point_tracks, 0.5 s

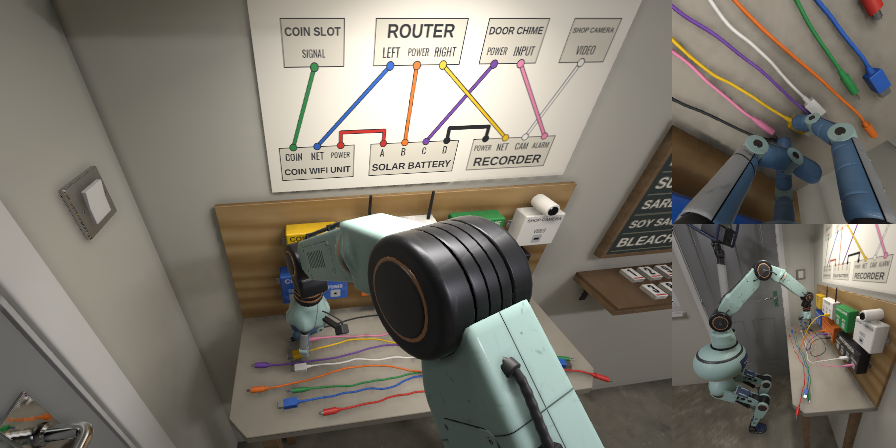R -65 276 713, -5 84 54, -92 17 -36, 28, tips 0 28 102, 16 9 146, -17 10 146. Base. Head -8 34. Camera 1428, 0 -83 -56
0: (307.4, 305.3, 0.648)
1: (316.9, 337.5, 0.722)
2: (297.3, 343.9, 0.704)
3: (0.000, 0.028, 0.102)
4: (0.016, 0.009, 0.146)
5: (-0.017, 0.010, 0.146)
base: (0.000, 0.000, 0.000)
head: (-0.132, 0.595)

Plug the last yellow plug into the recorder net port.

0: (309.6, 312.9, 0.664)
1: (318.7, 343.6, 0.738)
2: (299.5, 350.4, 0.720)
5: (-0.017, 0.009, 0.146)
head: (-0.131, 0.597)
